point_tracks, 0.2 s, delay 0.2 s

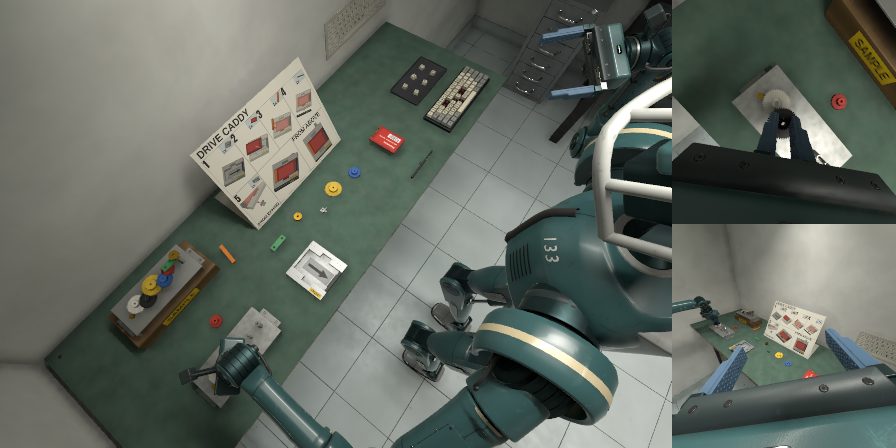R 429 -314 681, -98 8 18, -6 -99 13, 110. L -265 337 807, -41 37 83, -1 -92 40, 17. Base. Camera 961, -2 -41 -91
0: (618.4, 55.0, 0.659)
1: (555.2, 96.1, 0.672)
2: (545.6, 35.6, 0.689)
10: (230.6, 364.6, 0.707)
11: (223.6, 357.5, 0.814)
12: (221.7, 374.3, 0.799)
base: (0.000, 0.000, 0.000)

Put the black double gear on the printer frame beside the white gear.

0: (618.4, 55.0, 0.659)
1: (555.2, 96.1, 0.672)
2: (545.7, 35.6, 0.689)
10: (230.5, 365.4, 0.710)
11: (223.3, 360.4, 0.816)
12: (221.9, 373.1, 0.805)
